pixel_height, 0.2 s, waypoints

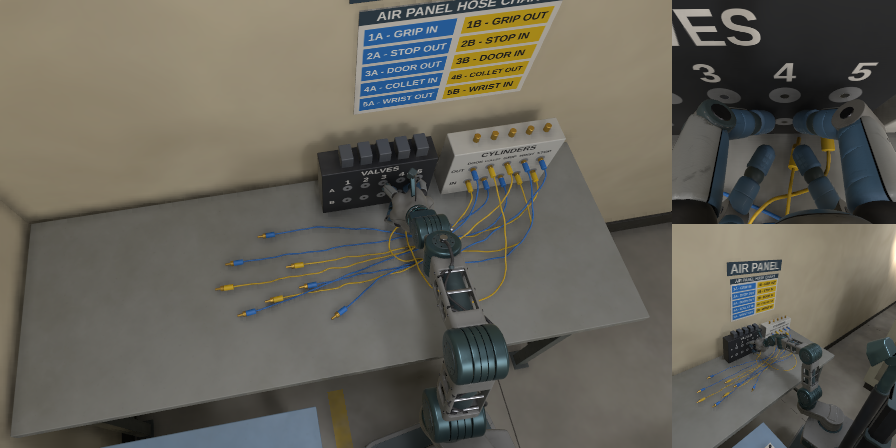R 175 1152 666, -12 69 72, 78 51 -36, 32, tips 0 -25 156, 25 0 157, 0 26 157, -26 0 157. Base. Camera 1226, 0 89 45, 100 -1 0

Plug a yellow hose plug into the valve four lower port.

R400196075500500500507t500493502i505500502m500501501r499500500 B500500500
